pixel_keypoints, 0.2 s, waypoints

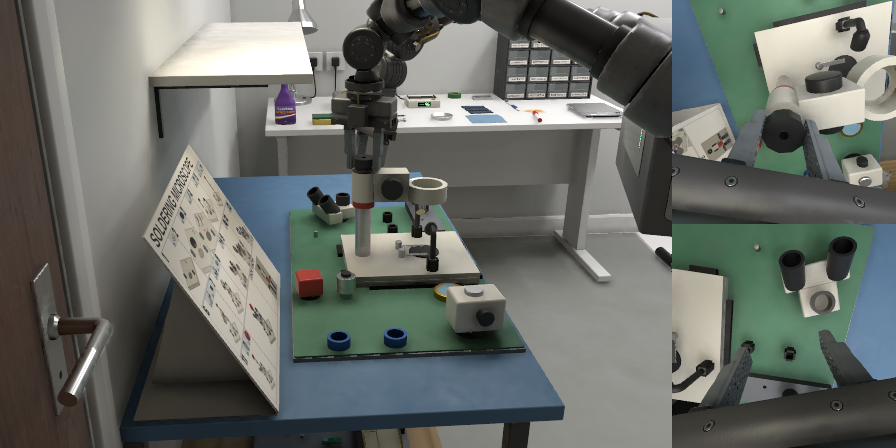R 68 -122 1489, -15 94 30, -43 -34 84, 71. L 51 -113 1266, 1 93 37, 94 12 -32, 39. Camera 1360, -1 -93 -37

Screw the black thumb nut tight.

R540333500 L527311500536412493517403507
